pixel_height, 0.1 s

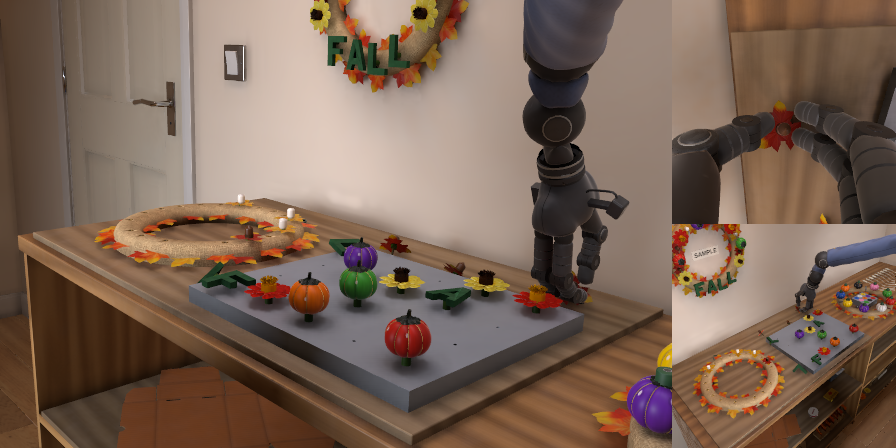R 358 322 999, 30 91 28, -70 41 -59, 18, tips 0 -21 177, 15 20 178, -15 20 178. Camera 372, 1 24 97, 100 -3 0

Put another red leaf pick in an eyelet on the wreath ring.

R576280050500500500499t500502500i500498500m500498500
